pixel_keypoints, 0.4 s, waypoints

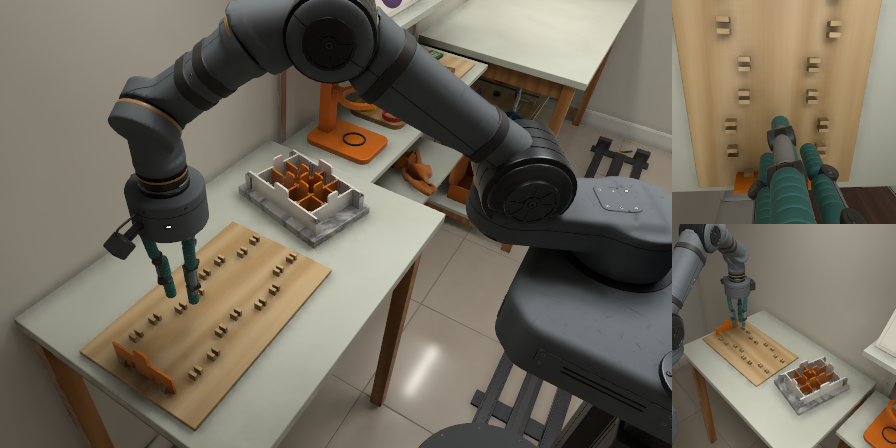R -231 97 803, -6 75 66, 97 -11 21, 28. Camera 1535, 7 -75 -66

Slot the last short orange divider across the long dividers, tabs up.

R282579414282664428317666417
